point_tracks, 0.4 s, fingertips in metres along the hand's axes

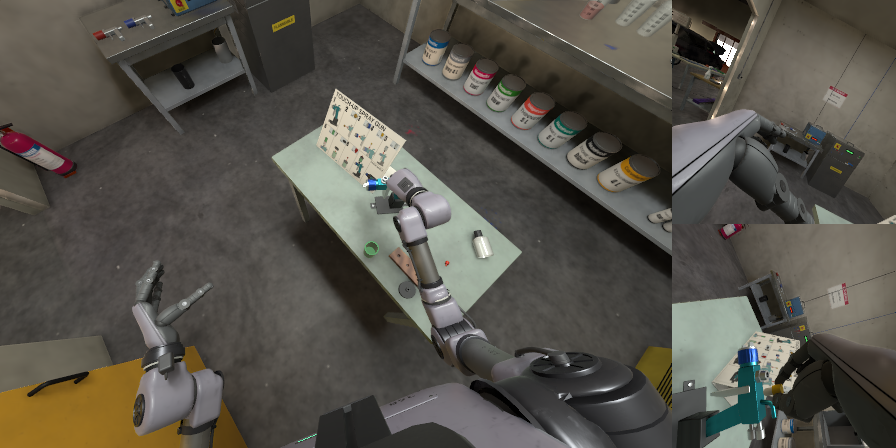R 211 -129 763, 27 -19 94, -72 -69 7, 1, tips 14 36 124, 21 58 125, 5 44 63, -12 42 56, -28 39 51. L -341 119 497, 25 -71 66, 91 40 8, 96, tips 15 12 123, 26 -105 124, 5 -106 125, -16 -106 122, -40 -102 103. Base. Head -18 69. Camera 958, 0 -36 -93
0: (396.7, 186.2, 0.650)
1: (399.3, 187.1, 0.763)
2: (394.8, 183.0, 0.764)
3 thumb: (0.014, 0.036, 0.124)
4 index: (0.021, 0.058, 0.125)
5 middle: (0.005, 0.044, 0.063)
6 ring: (-0.012, 0.042, 0.056)
7 little: (-0.028, 0.039, 0.051)
10: (136.2, 332.7, 0.418)
11: (206.4, 286.6, 0.501)
12: (155.8, 266.9, 0.492)
13 thumb: (0.015, 0.012, 0.123)
14 index: (0.026, -0.105, 0.124)
15 middle: (0.005, -0.106, 0.125)
16 ring: (-0.016, -0.106, 0.122)
17 little: (-0.040, -0.102, 0.103)
base: (0.000, 0.000, 0.000)
head: (-0.313, 1.201)

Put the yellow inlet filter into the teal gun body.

0: (389.4, 169.1, 0.674)
1: (390.2, 171.5, 0.789)
2: (385.7, 168.1, 0.789)
3 thumb: (0.017, 0.046, 0.121)
4 index: (0.020, 0.048, 0.121)
6 ring: (-0.011, 0.041, 0.057)
7 little: (-0.027, 0.039, 0.051)
10: (136.0, 332.7, 0.418)
11: (206.3, 286.7, 0.501)
12: (155.7, 266.9, 0.492)
head: (-0.311, 1.200)
